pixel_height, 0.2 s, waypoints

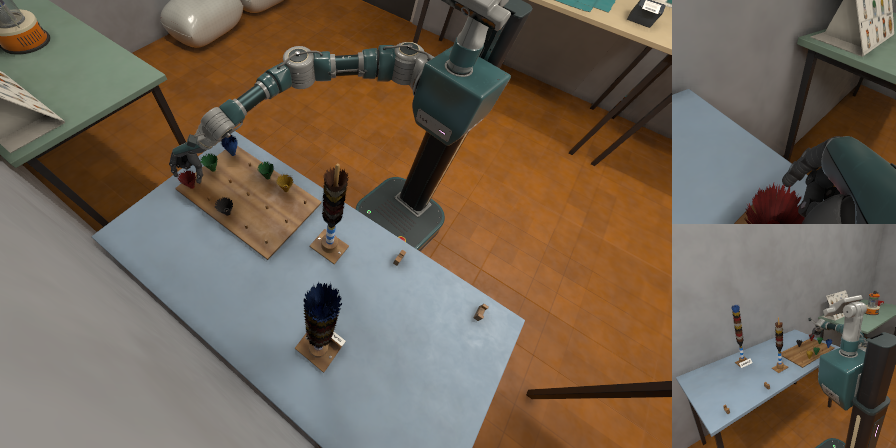R -433 844 642, -13 89 -44, -96 0 28, 44, tips 15 6 124, 15 87 126, 6 43 74, -10 41 65, -22 39 60. Base. Camera 898, 6 87 49, 100 -6 0

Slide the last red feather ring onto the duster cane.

R186176053500500500498t500502500i499499500m500500500r500500499l500500500 B500500500
